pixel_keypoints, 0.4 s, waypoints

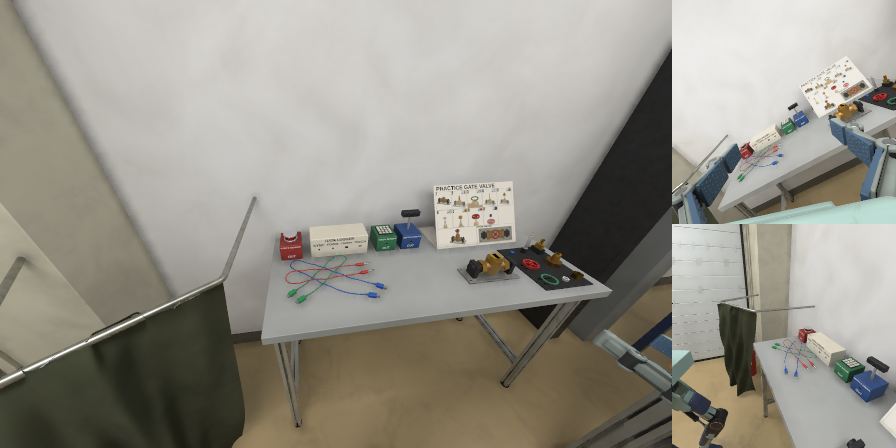R 452 175 345, -18 -43 89, 94 18 28, 138. Base. Camera 657, 0 -86 -52

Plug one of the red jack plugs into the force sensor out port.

B510505500
